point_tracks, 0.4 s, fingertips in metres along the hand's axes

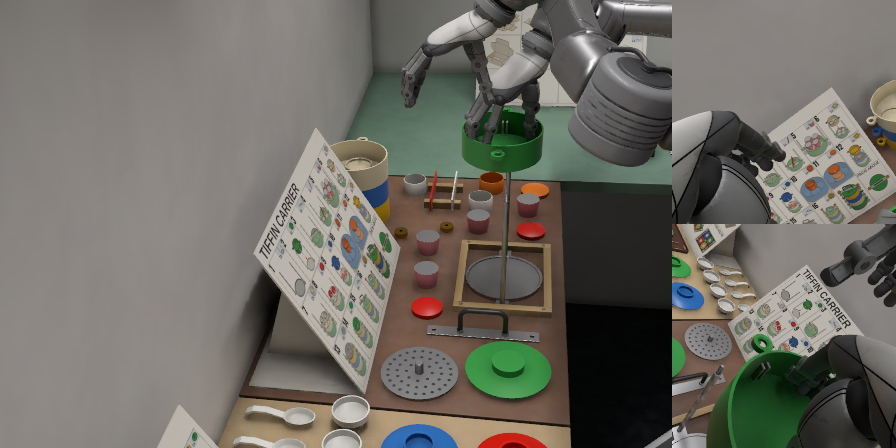R 296 -144 1450, 7 84 53, -91 28 -32, 90, tips 11 6 137, 25 112 135, 6 112 135, -11 115 131. L 182 -204 1350, 7 85 53, 98 4 -21, 104, tips 9 10 133, 25 -112 135, 6 -113 135, -11 -113 131. Base. Camera 950, -7 -85 -53
0: (511.9, 72.1, 1.386)
1: (535.9, 130.4, 1.467)
2: (481.3, 146.2, 1.432)
3 thumb: (0.011, 0.006, 0.137)
4 index: (0.025, 0.112, 0.135)
5 middle: (0.006, 0.112, 0.135)
6 ring: (-0.011, 0.115, 0.131)
10: (449.8, 20.5, 1.286)
11: (489.6, 94.6, 1.337)
12: (411.1, 93.5, 1.363)
13 thumb: (0.009, 0.010, 0.133)
14 index: (0.025, -0.112, 0.135)
15 middle: (0.006, -0.113, 0.135)
16 ring: (-0.011, -0.113, 0.131)
base: (0.000, 0.000, 0.000)

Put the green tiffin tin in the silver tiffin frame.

0: (518.0, 100.8, 1.396)
1: (545.0, 156.1, 1.479)
2: (484.5, 174.7, 1.440)
3 thumb: (0.006, -0.039, 0.118)
5 middle: (0.009, 0.140, 0.125)
6 ring: (-0.017, 0.126, 0.126)
10: (449.8, 20.5, 1.287)
11: (489.5, 94.6, 1.337)
12: (411.1, 93.5, 1.363)
